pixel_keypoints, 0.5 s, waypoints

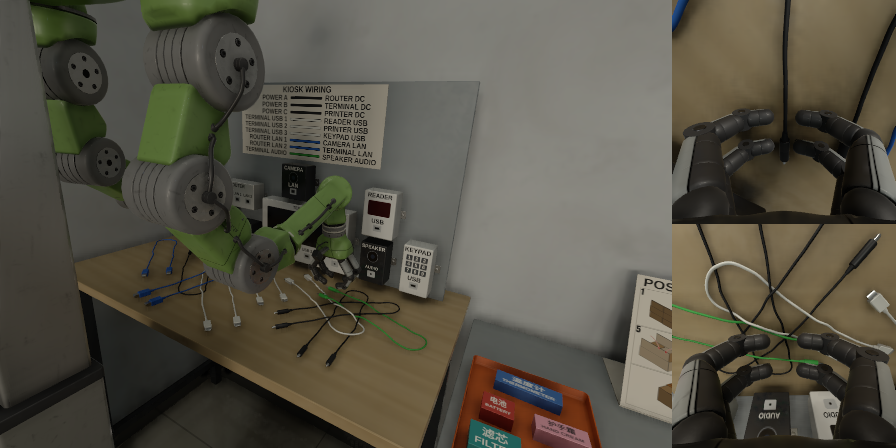R -3 160 894, 1 92 40, -87 -19 46, 26, tips 18 -21 131, 18 21 131, -18 21 131, -18 -21 131. L -471 118 1239, -7 94 33, -95 3 -30, 20, tips 18 18 131, 18 -18 131, -18 -18 131, -18 18 131. Base. Camera 1336, 6 -96 -28

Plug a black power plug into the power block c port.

R497527500504589503492584498i500500500m500500500r500499500 L372501500370547501378546498t500494500i500507500m500509500r500492500 B500500500
